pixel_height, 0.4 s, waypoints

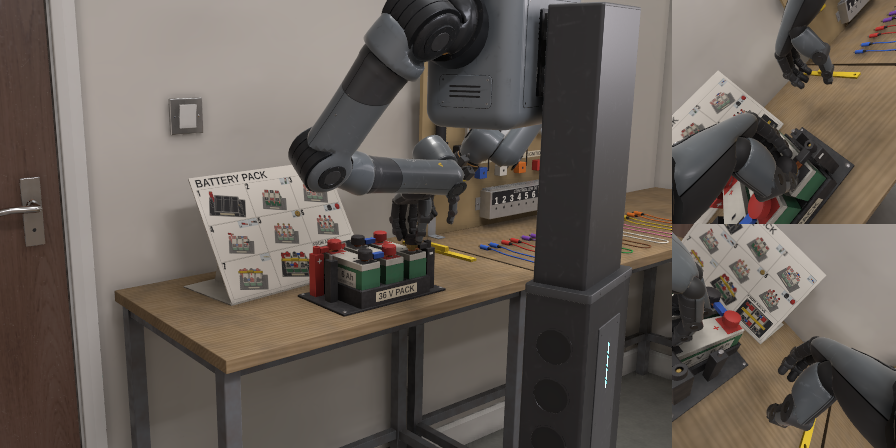R 249 389 1830, 1 100 1, -79 1 61, 44, tips 17 16 124, 26 77 125, 6 77 125, -15 77 121. L 175 401 1679, -1 100 1, 38 1 -93, 22, tips 17 -26 123, 25 -63 125, 6 -67 124, -14 -59 121. Base. Camera 538, 0 22 98, 100 0 0

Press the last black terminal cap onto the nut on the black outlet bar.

R438215149500500500501t500500500i500501500m500501500r500500500 L413236133500500500485t503477493i499514495m500507498r500500500 B500500500
